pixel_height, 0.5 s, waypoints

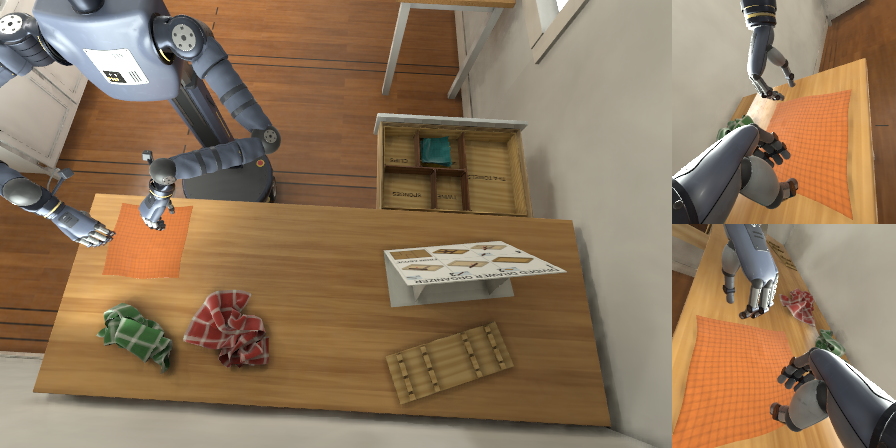R -728 957 282, 3 100 3, 78 0 -62, 28, tips 14 25 125, 21 68 126, 4 68 126, -12 68 121, -27 70 110. L -549 960 335, 1 100 -3, 79 1 62, 28, tips 15 -25 124, 21 -68 125, 4 -69 125, -13 -69 122, -28 -70 109. Base. Camera 1202, 1 95 30, 100 -1 0

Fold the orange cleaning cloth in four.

R098229237497567502499t500500500i500500500m500500500r500500500l500500500 L165224236501441503501t500500500i500500500m500500500r500500500l500500500 B500500500
